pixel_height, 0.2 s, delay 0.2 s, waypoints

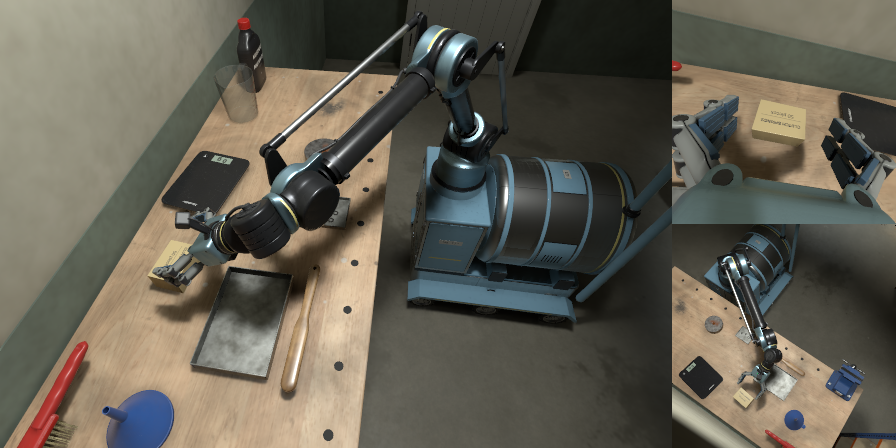R -340 625 424, -81 55 21, 26 0 97, 120. Camera 735, -2 79 61, 100 2 0

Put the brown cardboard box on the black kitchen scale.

R178252092500500500500
